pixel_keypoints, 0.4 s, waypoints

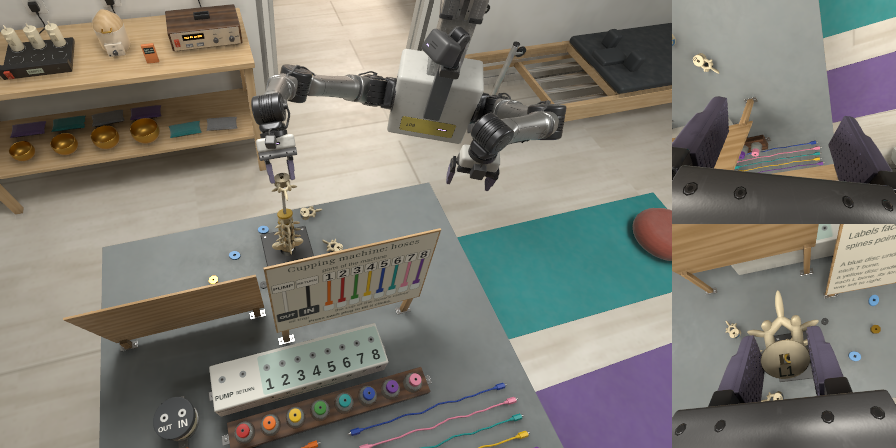R -142 -124 1087, 15 96 23, -96 20 -19, 42. L 362 -121 1133, -5 54 84, 98 18 -5, 94. Base. Camera 1258, 5 -54 -84

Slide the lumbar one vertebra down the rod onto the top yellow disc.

R439391560456453557438457560 L646387500 B500500500
